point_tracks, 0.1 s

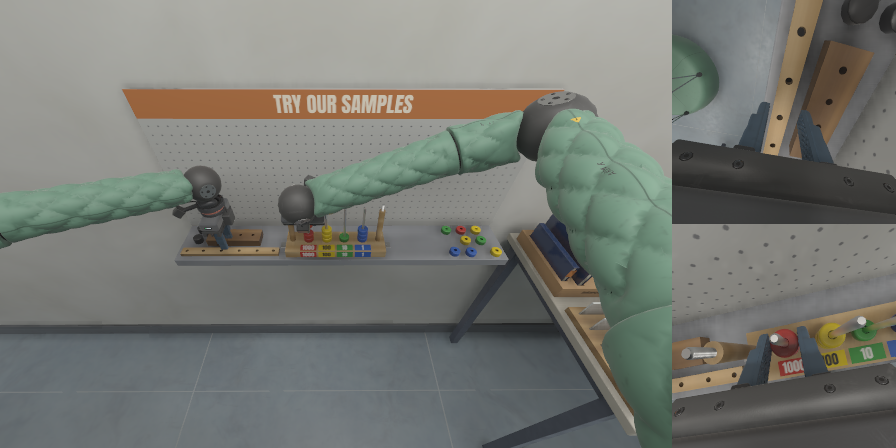R -86 -5 817, 0 18 98, 100 0 0, 31. L -331 49 824, 0 72 70, 0 -70 72, 34. Base. Head 0 44. Camera 672, 0 -72 -70
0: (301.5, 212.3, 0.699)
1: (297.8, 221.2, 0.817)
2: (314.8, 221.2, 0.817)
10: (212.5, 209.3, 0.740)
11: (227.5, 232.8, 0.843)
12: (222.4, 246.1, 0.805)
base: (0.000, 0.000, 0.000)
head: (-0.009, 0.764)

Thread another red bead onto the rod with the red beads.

0: (302.7, 218.6, 0.715)
1: (299.9, 226.4, 0.832)
2: (314.4, 226.4, 0.833)
10: (212.6, 209.5, 0.741)
11: (227.6, 233.0, 0.844)
12: (222.5, 246.2, 0.805)
head: (-0.007, 0.763)
